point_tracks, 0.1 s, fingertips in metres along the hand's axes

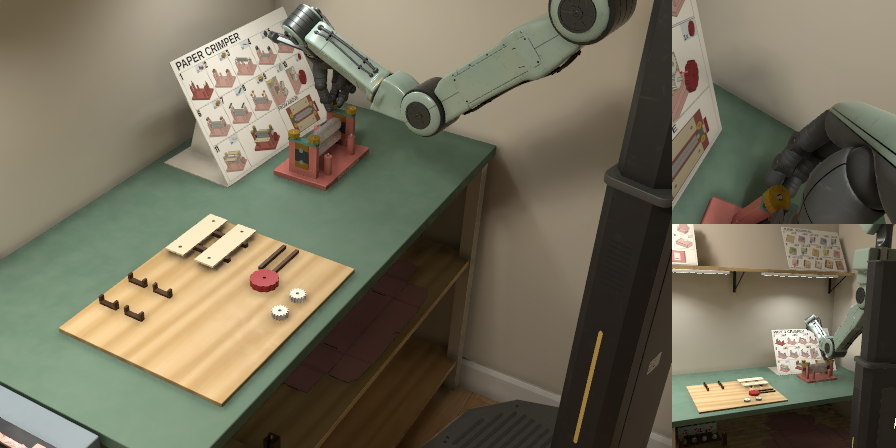R -10 -288 2204, -2 83 55, 65 -41 64, 16, tips 11 40 147, 33 74 151, 12 75 151, -13 52 68. Base. Camera 1099, 3 -83 -55
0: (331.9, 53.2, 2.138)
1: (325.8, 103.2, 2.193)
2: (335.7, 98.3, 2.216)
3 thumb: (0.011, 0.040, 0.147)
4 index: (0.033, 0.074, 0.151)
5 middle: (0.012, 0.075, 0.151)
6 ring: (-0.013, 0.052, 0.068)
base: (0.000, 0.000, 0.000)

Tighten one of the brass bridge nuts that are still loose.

0: (331.4, 53.1, 2.139)
1: (326.2, 103.4, 2.193)
2: (334.3, 98.0, 2.217)
3 thumb: (0.011, 0.039, 0.146)
4 index: (0.032, 0.072, 0.150)
5 middle: (0.012, 0.075, 0.150)
6 ring: (-0.013, 0.051, 0.068)
